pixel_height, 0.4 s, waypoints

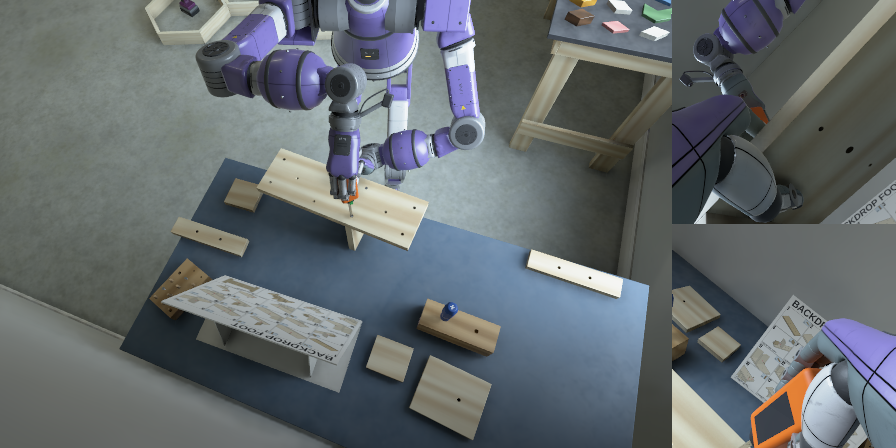R -29 841 477, 4 100 -5, -19 -4 -98, 30, tips -9 22 120, 19 63 123, 6 71 125, -9 77 122. L -56 1022 557, -26 -4 -96, 11 99 -7, 12, tips 15 -32 125, 22 -59 125, 5 -59 125, -13 -57 122. Base. Camera 1194, -7 91 41, 100 8 0

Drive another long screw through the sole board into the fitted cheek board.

R352186338502502500485t528551479i501475488m499482494r500492499 L344191173500499501488t508449467i498528485m500514492r502512494
